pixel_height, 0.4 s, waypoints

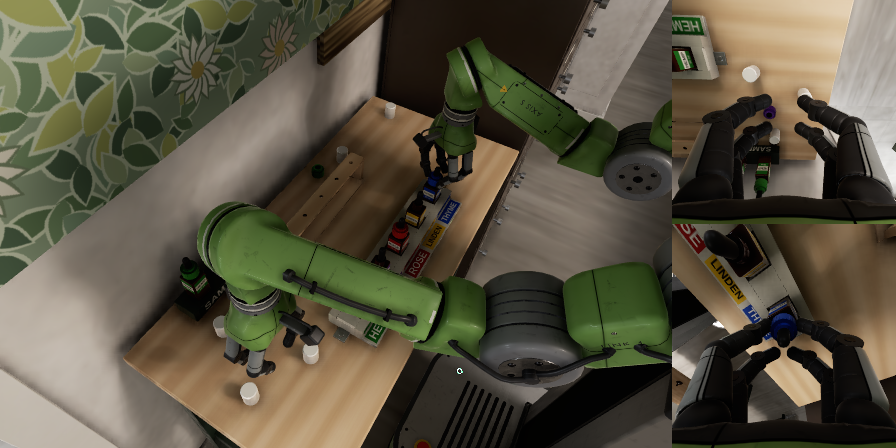R 235 675 676, 0 100 0, -48 0 88, 24, tips 19 -19 147, 18 20 147, -18 11 144, -18 -12 145. L -86 624 271, 0 100 0, -53 0 -85, 28, tips 18 22 147, 18 -22 147, -18 -22 147, -18 22 147. Base. Camera 763, 1 78 62, 100 -2 0

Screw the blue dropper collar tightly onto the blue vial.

R441173088500500500503t500498500i500502500m500500499r500500499 L268345139500500500499t500500500i500500500m500500500r500500500
